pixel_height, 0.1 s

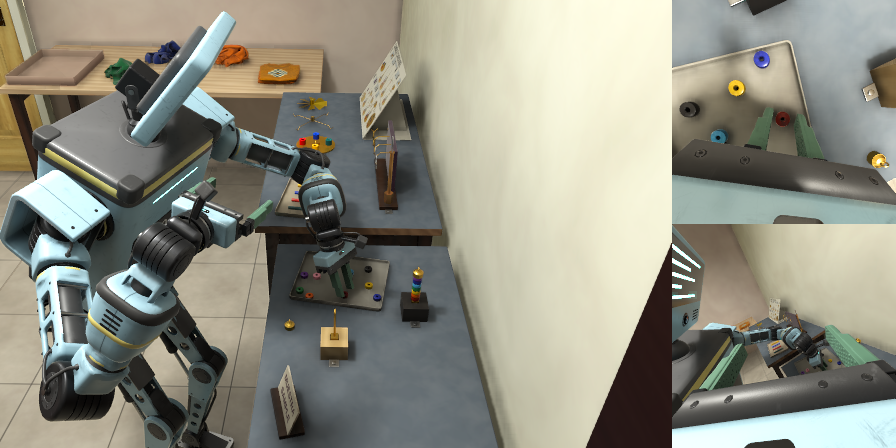R -169 552 898, 41 7 91, 90 14 -42, 110. L 36 982 1149, 26 94 -21, -62 -1 -79, 31. Base. Camera 1014, 1 56 83, 100 -1 0

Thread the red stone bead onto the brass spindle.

R237195462 L344290022500500500500 B500500500
